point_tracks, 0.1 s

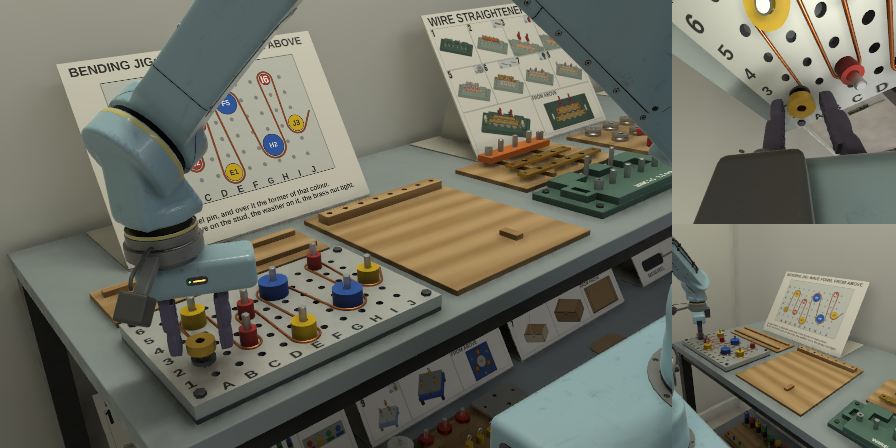R -146 110 622, 7 93 37, 98 -13 15, 35. Camera 368, -6 -93 -37
0: (159.4, 221.8, 0.577)
1: (150.5, 344.0, 0.617)
2: (210.0, 334.9, 0.626)

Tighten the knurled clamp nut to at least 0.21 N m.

0: (161.6, 224.6, 0.570)
1: (154.5, 354.6, 0.600)
2: (209.1, 332.6, 0.630)
